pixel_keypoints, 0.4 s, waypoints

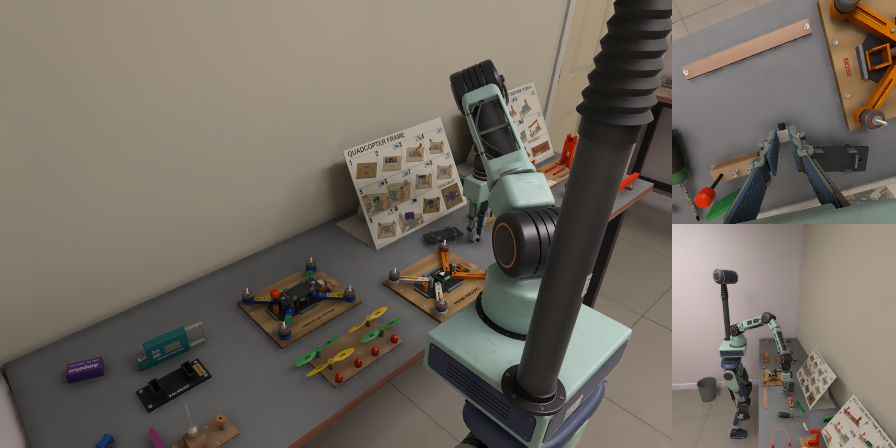R 411 22 1467, 1 85 53, -81 32 -50, 18. Base. Camera 833, -1 -85 -53

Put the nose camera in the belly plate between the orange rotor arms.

R645424452641475459637482459 B500500500
